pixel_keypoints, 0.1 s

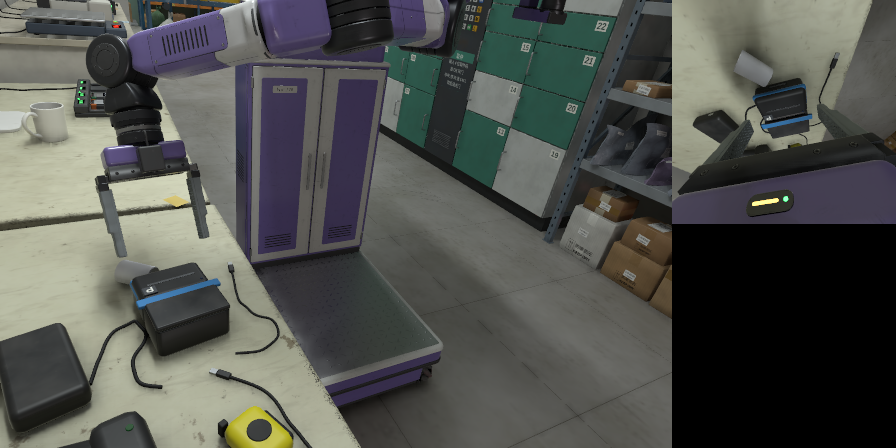R -263 24 661, 18 98 10, 81 -21 55, 110. Camera 470, 11 -87 -48

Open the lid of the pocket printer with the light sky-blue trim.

R311418505283550499370520500
